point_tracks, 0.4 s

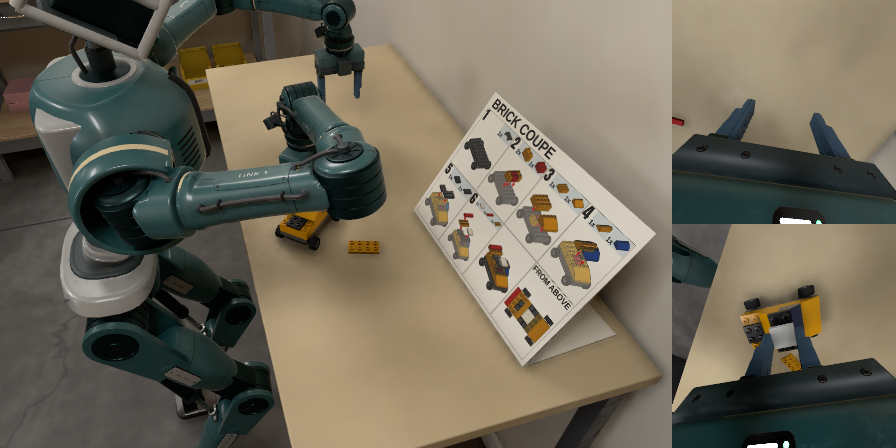R -58 -65 1093, 1 72 69, 46 -62 64, 31. L 9 -320 1343, 1 72 69, 95 -22 21, 78. Base. Camera 1661, -1 -73 -69
0: (302.9, 142.0, 1.010)
1: (299.9, 198.4, 1.077)
2: (312.2, 183.8, 1.109)
10: (338.4, 49.0, 1.260)
11: (357.4, 91.2, 1.353)
12: (320.0, 97.9, 1.333)
base: (0.000, 0.000, 0.000)

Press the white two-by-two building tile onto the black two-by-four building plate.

0: (304.6, 145.9, 1.014)
1: (302.6, 200.5, 1.083)
2: (312.6, 188.5, 1.110)
